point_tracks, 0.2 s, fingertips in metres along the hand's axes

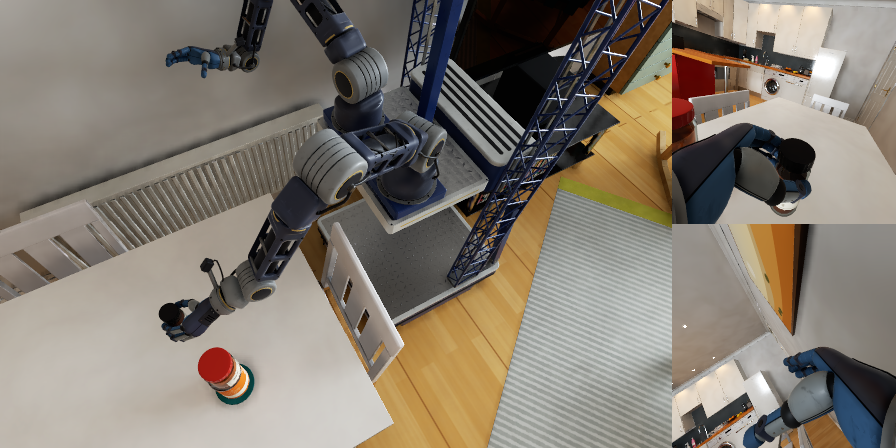R -418 -442 1150, -22 73 -64, -89 -42 -17, 81, tips 13 -10 103, 18 89 104, 3 90 105, -11 90 102. L -364 207 918, -84 4 54, 27 -82 49, 38, tips 13 -13 105, 18 -63 105, 4 -63 105, -10 -60 102. Camera 1064, -1 -52 -86
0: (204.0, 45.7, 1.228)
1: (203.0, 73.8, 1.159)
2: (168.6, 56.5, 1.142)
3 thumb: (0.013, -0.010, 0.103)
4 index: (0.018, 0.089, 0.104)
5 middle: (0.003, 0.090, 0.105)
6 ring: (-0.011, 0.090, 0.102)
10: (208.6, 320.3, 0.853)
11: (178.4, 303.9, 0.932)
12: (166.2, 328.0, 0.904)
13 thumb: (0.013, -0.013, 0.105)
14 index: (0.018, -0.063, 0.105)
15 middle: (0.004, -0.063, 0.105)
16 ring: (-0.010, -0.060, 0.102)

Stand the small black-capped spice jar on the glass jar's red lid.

0: (203.9, 45.8, 1.228)
1: (202.9, 73.9, 1.159)
2: (168.6, 56.6, 1.142)
10: (206.9, 318.0, 0.807)
11: (173.4, 304.5, 0.882)
12: (164.0, 323.3, 0.861)
13 thumb: (0.013, -0.029, 0.102)
14 index: (0.018, -0.053, 0.103)
15 middle: (0.004, -0.057, 0.103)
16 ring: (-0.010, -0.057, 0.102)
